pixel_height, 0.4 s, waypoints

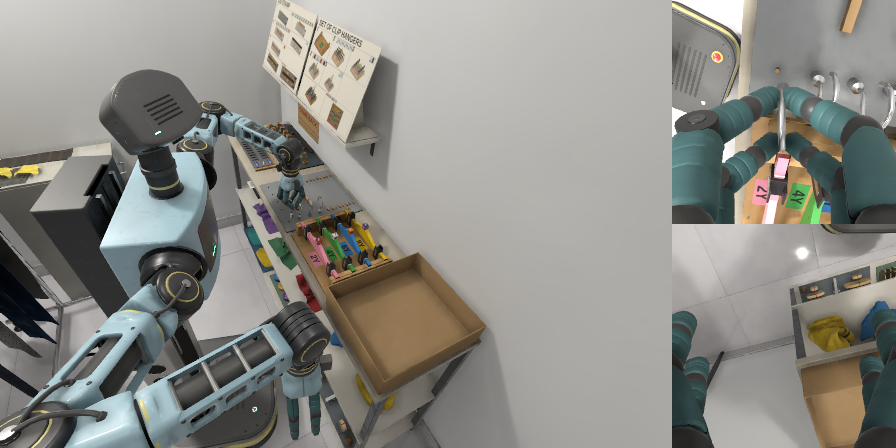R -21 659 244, 0 100 0, -20 0 98, 112, tips 19 -66 131, 19 66 131, -19 66 131, -19 -66 131. L -111 775 955, 0 100 0, 79 0 61, 0, tips 18 6 131, 19 -9 131, -19 -8 130, -19 7 131. Base. Camera 874, 5 67 74, 100 -7 0

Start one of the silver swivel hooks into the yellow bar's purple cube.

R300391215 L315200139500406499500t500487494i500520490m500518491r500483491 B500500500
